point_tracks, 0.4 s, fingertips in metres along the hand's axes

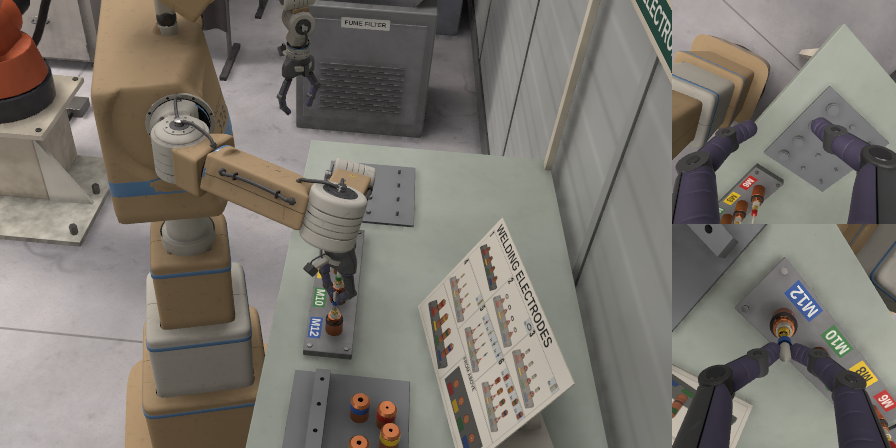R 1 148 1523, -4 75 66, -65 -53 55, 6, tips 0 -10 146, 0 12 147. L -97 -307 1892, -3 75 66, 79 -38 47, 49, tips 0 33 146, 0 -33 147. Base. Camera 1245, 4 -75 -66
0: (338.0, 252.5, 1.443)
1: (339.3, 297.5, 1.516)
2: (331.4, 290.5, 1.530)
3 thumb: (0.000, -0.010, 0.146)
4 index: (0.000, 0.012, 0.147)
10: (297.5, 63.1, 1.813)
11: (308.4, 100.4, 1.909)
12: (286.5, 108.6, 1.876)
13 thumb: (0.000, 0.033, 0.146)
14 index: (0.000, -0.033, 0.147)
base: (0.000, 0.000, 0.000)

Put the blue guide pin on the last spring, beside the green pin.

0: (337.6, 256.1, 1.450)
1: (338.2, 300.0, 1.524)
2: (332.1, 294.5, 1.535)
3 thumb: (0.000, -0.004, 0.144)
4 index: (0.000, 0.003, 0.144)
10: (297.5, 63.1, 1.813)
11: (308.5, 100.4, 1.909)
12: (286.6, 108.6, 1.876)
